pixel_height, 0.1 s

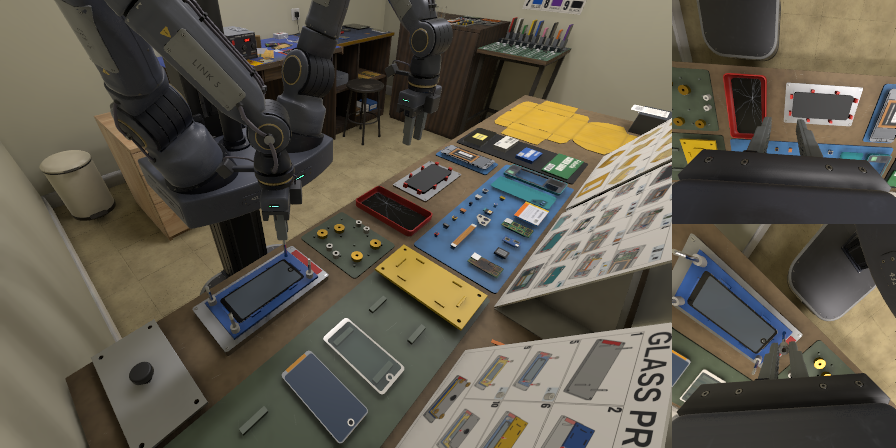R -105 439 486, 0 100 0, -5 0 100, 14. L 201 361 764, 0 100 0, 72 0 69, 35. Base. Camera 533, 1 65 76, 100 -1 0

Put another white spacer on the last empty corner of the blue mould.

R282231092500500500497
